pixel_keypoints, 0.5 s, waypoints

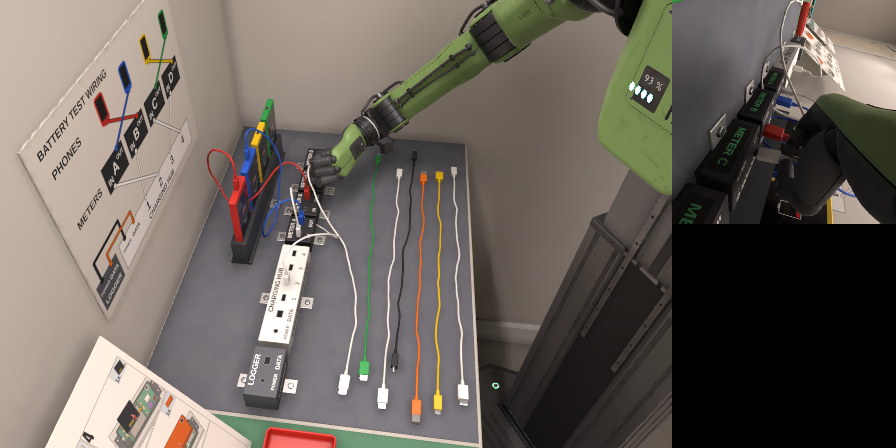R -64 -104 1145, -93 25 28, -4 67 -74, 0, tips 17 39 105, 19 52 107, 7 44 64, -10 43 56. Base. Camera 824, 0 -69 -73

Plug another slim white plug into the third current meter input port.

R523403504471422506469431506t502511494i503488493m500501498r500500500 B500500500
